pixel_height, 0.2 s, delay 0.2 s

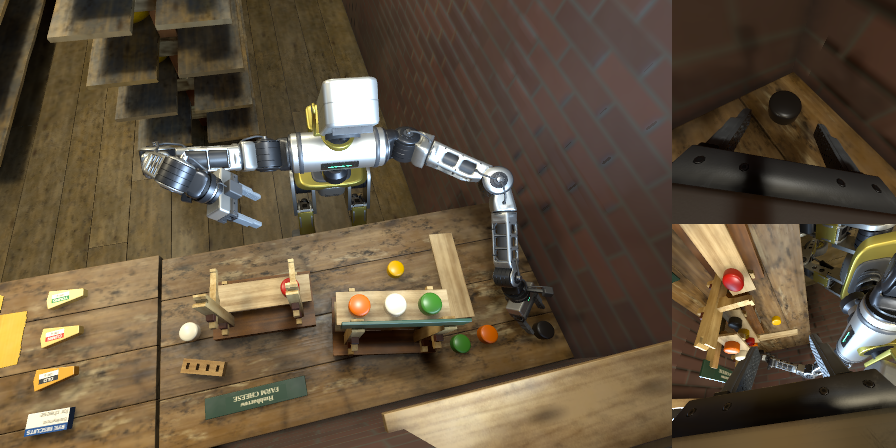R -173 724 384, 60 80 6, -14 3 99, 69. L 685 1059 186, 65 60 -47, -59 0 -81, 88. Base. Camera 1119, 4 90 43, 100 -4 0

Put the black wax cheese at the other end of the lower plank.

R254209395 L541327028 B500500500
